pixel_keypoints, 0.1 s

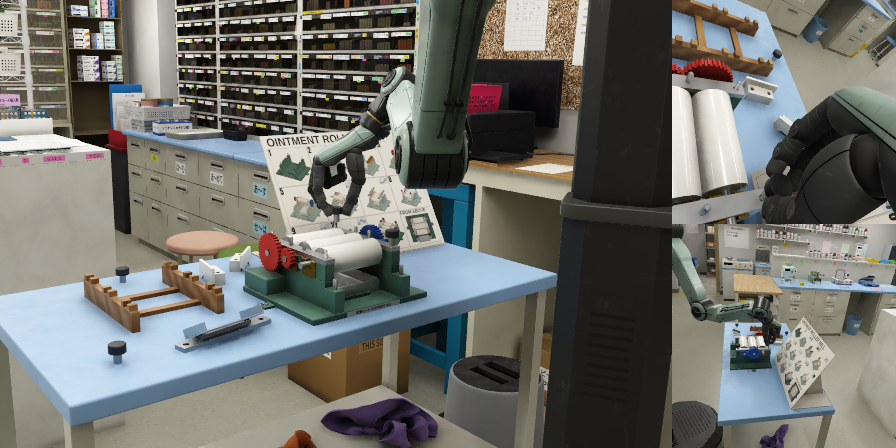R 2 -34 1410, -2 97 22, -100 -3 4, 15, tips 19 38 148, 31 72 149, 7 71 149, -14 52 67. Base. Camera 420, 2 -98 -22

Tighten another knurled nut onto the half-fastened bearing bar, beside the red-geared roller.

R500391502505481501494480502t503525491i498488496m500489495r500500500 B500500500
